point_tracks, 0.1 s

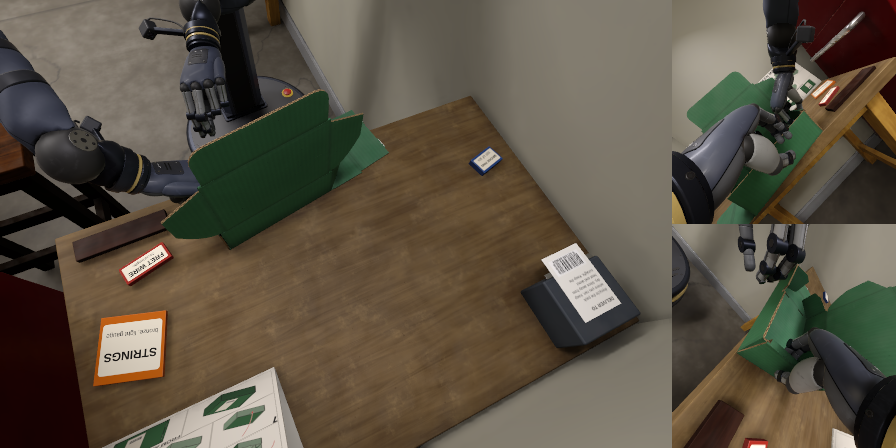R -240 -31 643, 9 59 80, 86 -46 24, 3, tips 15 39 124, 24 57 124, 6 58 123, -10 43 54, -23 42 51. L -243 -184 671, 10 85 52, -5 -52 85, 18, tips 15 -31 124, 23 -63 126, 6 -64 125, -10 -40 66, -21 -39 59. Base. Camera 631, 5 -39 -92
0: (173.2, 157.4, 0.547)
1: (197.4, 208.8, 0.641)
2: (209.5, 203.1, 0.646)
3: (0.015, 0.039, 0.124)
4: (0.024, 0.057, 0.124)
5: (0.006, 0.058, 0.123)
6: (-0.010, 0.043, 0.054)
7: (-0.023, 0.042, 0.051)
10: (187.1, 57.1, 0.608)
11: (209.9, 123.3, 0.687)
12: (204.8, 128.9, 0.654)
13: (0.015, -0.031, 0.124)
14: (0.023, -0.063, 0.126)
15: (0.006, -0.064, 0.125)
16: (-0.010, -0.040, 0.066)
17: (-0.021, -0.039, 0.059)
base: (0.000, 0.000, 0.000)

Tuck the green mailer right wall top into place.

0: (175.9, 161.8, 0.559)
1: (199.6, 210.2, 0.654)
2: (209.8, 205.4, 0.659)
3: (0.020, 0.075, 0.105)
4: (0.021, 0.044, 0.118)
5: (0.005, 0.047, 0.117)
6: (-0.010, 0.043, 0.057)
7: (-0.022, 0.042, 0.051)
10: (183.8, 73.7, 0.626)
11: (198.2, 138.9, 0.697)
12: (191.7, 143.8, 0.661)
13: (0.015, -0.029, 0.124)
14: (0.023, -0.064, 0.126)
15: (0.006, -0.065, 0.125)
16: (-0.010, -0.041, 0.066)
17: (-0.021, -0.039, 0.060)
base: (0.000, 0.000, -0.001)
